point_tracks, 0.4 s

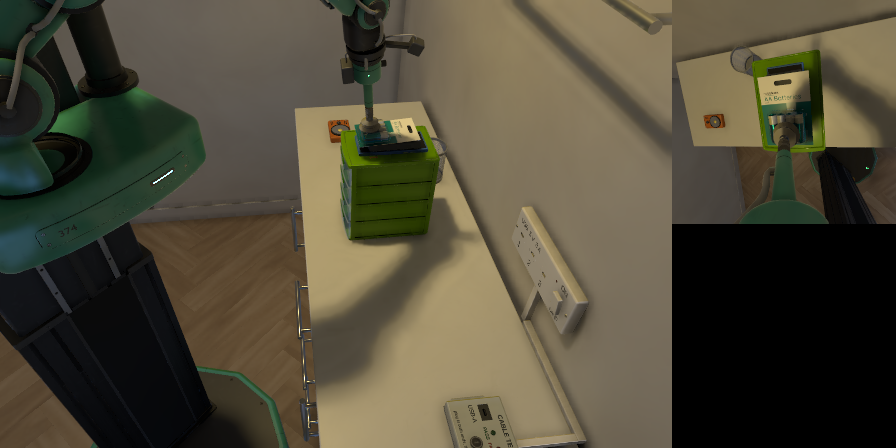R 71 -201 1006, 10 57 82, 8 82 -57, 0. Camera 1610, -1 -73 -69
0: (366.6, 79.2, 0.908)
1: (368.5, 122.6, 1.012)
2: (369.7, 129.4, 1.001)

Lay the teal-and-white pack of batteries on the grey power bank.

0: (366.5, 81.0, 0.909)
1: (368.4, 123.9, 1.014)
2: (369.6, 130.7, 1.003)
